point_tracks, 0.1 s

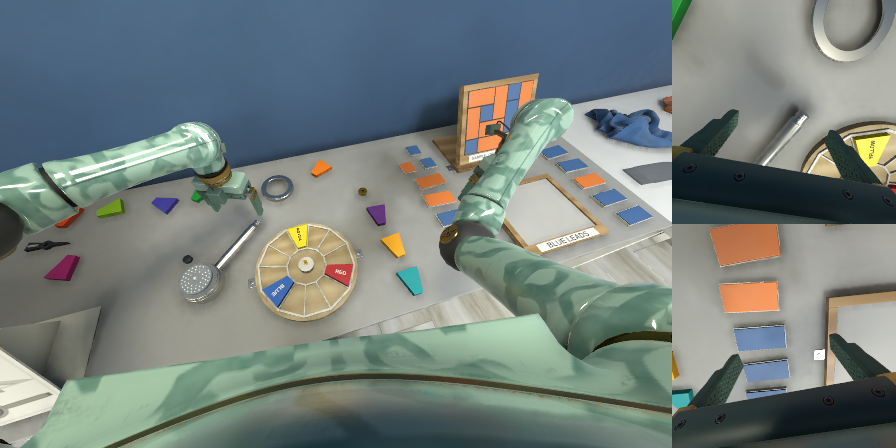R 395 -91 613, 0 52 85, 91 -35 21, 110. L -265 -42 605, 0 53 85, 99 9 -6, 110. Base. Camera 1393, 0 -53 -85
0: (508.4, 155.5, 0.510)
1: (460.6, 197.3, 0.599)
2: (497.6, 182.3, 0.626)
10: (216.9, 176.1, 0.503)
11: (260.4, 209.5, 0.601)
12: (213.7, 205.3, 0.608)
base: (0.000, 0.000, 0.000)

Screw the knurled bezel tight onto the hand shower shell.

0: (508.2, 155.4, 0.510)
1: (460.4, 197.2, 0.599)
2: (497.5, 182.2, 0.626)
10: (216.7, 176.1, 0.503)
11: (260.3, 209.5, 0.601)
12: (213.7, 205.3, 0.609)
base: (0.019, -0.007, -0.060)
